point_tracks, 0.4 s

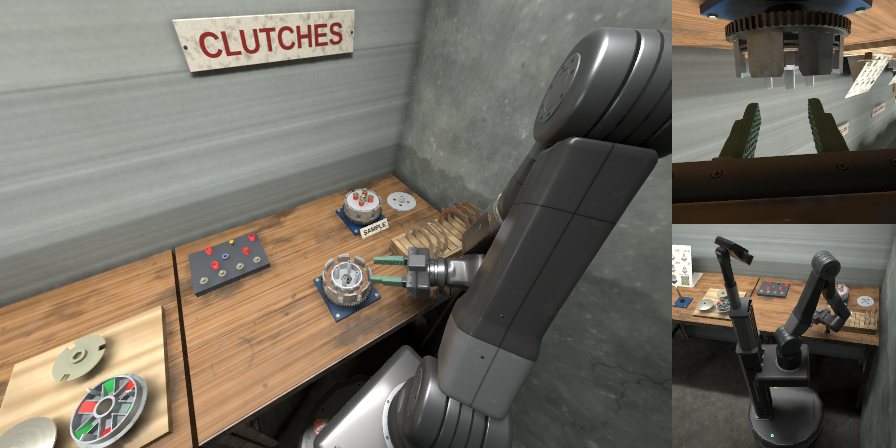R 101 112 612, -93 2 36, -24 72 -66, 44. Base. Head 50 45. Camera 1476, 0 -71 -71
0: (428.4, 271.2, 0.569)
1: (377.8, 258.2, 0.633)
2: (374.5, 280.0, 0.591)
base: (0.000, 0.000, 0.000)
head: (0.873, 0.784)

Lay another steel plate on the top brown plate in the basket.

0: (436.3, 240.7, 0.552)
1: (385.8, 233.3, 0.652)
2: (389.4, 279.6, 0.574)
